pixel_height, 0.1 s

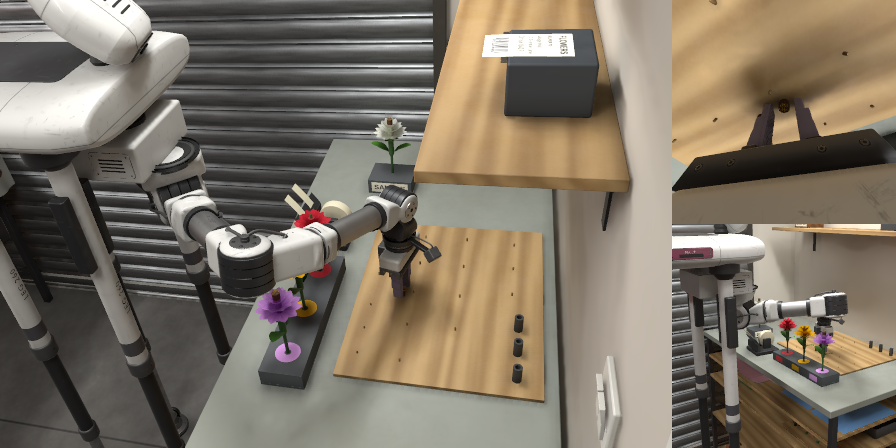R 46 964 1046, 0 100 0, -47 0 -88, 29. Base. Camera 997, -6 60 80, 99 10 0

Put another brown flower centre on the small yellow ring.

R401286032500500500471 B500500500
